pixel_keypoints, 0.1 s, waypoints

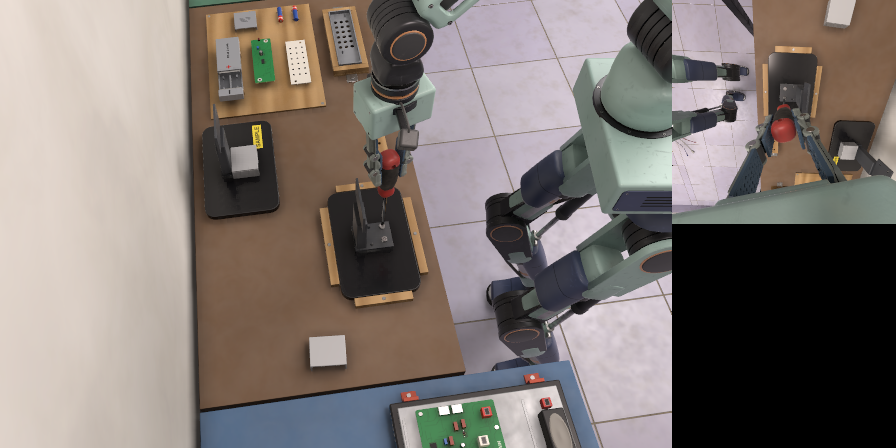R 81 -88 999, 2 52 85, -90 37 -21, 31. Base. Camera 1809, -2 -52 -85

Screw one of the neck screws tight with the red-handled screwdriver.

R555343505556414502545421508 B499500500
